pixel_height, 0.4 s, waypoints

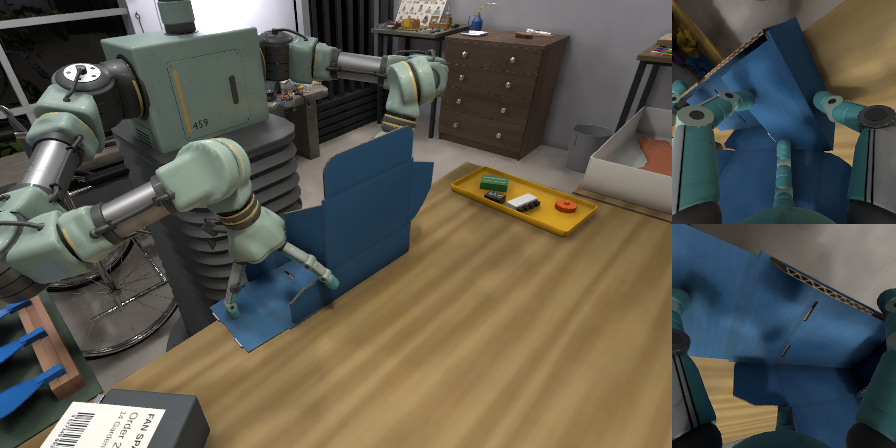R -112 449 513, 25 95 17, 77 -30 56, 142, tips 0 -98 136, 85 49 137, -85 49 137. L 53 406 648, -29 92 -26, 69 38 61, 70, tips 0 43 146, 37 -22 146, -37 -22 147. Base. Camera 485, -3 56 83, 100 5 0

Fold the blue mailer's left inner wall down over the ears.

R283280025505500495500t500508504i497499501m503498502 L373212075504500497501t500500500i501500500m501500500 B500500500
